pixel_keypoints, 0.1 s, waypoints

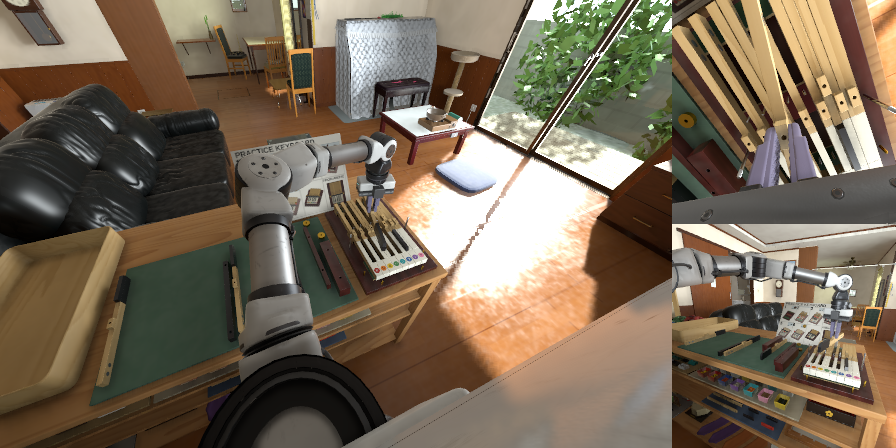R 123 -55 772, 0 70 71, 99 -10 10, 11. Base. Camera 660, 0 -69 -72

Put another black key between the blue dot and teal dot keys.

R546435536539477532544475534 B500500500
